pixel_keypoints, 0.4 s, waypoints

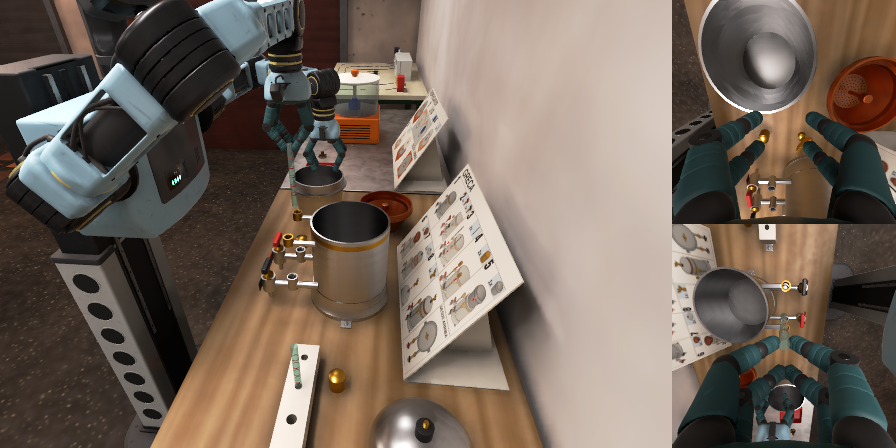R -88 -164 736, 1 84 54, -100 -4 9, 7, tips 19 -11 130, 19 12 130, -19 6 130, -19 -5 130. L -29 -170 1054, 2 84 54, 99 4 -10, 44, tips 19 30 131, 19 -30 131, -19 -30 131, -19 30 131. Base. Camera 634, -2 -84 -55

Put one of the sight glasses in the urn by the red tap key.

R451294563461382560452382559t500508497i500485493m500486493r500515492 L487348500499410500480409499t500500500i500500500m500500500r500500500 B500500500
